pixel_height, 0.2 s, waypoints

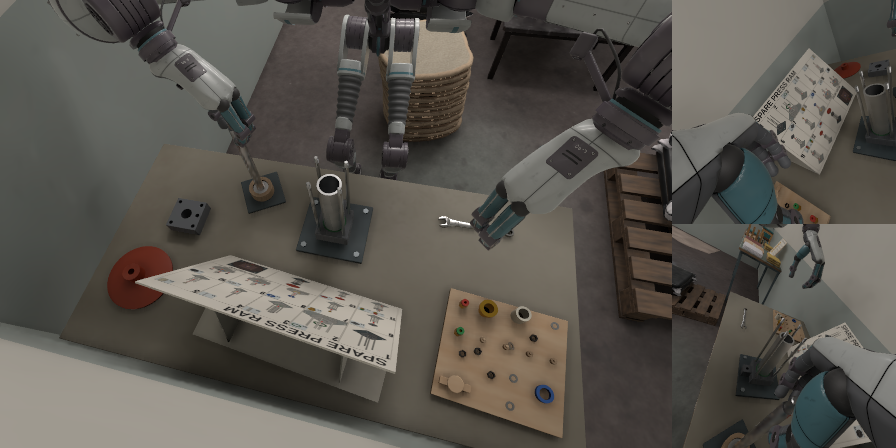R -241 541 485, 3 100 -2, 77 -4 -63, 36, tips 22 30 153, 33 86 154, 9 86 154. L 226 485 243, 0 100 0, 81 0 59, 56, tips 21 -20 153, 34 -97 155, 9 -97 154. Base. Camera 789, -5 90 44, 100 6 0

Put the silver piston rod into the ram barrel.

R232129241500500500499t500500500i500500500m500500500 L507215304t500500500i500500500m500500500 B500500500
